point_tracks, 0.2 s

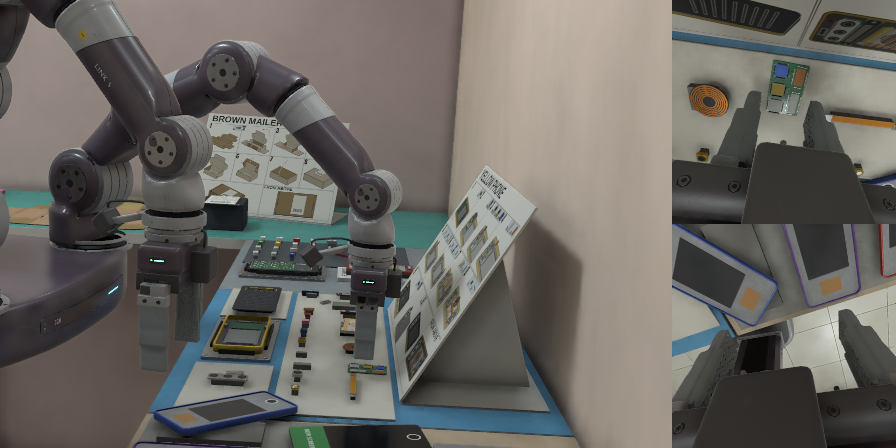R -185 135 1008, -5 98 19, -18 18 -97, 94. L 42 177 1306, -6 98 19, -7 19 -98, 41. Base. Camera 455, 5 -98 -19
0: (172.9, 239.1, 0.985)
1: (188.1, 328.6, 1.063)
2: (151.8, 359.9, 0.953)
10: (369.2, 264.3, 1.283)
11: (362.9, 351.0, 1.277)
12: (364.4, 337.5, 1.336)
base: (0.000, 0.000, 0.000)

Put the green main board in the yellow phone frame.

0: (172.5, 239.2, 0.985)
1: (187.8, 328.7, 1.063)
2: (151.4, 359.9, 0.953)
10: (372.8, 267.4, 1.282)
11: (366.8, 354.3, 1.276)
12: (368.2, 340.7, 1.335)
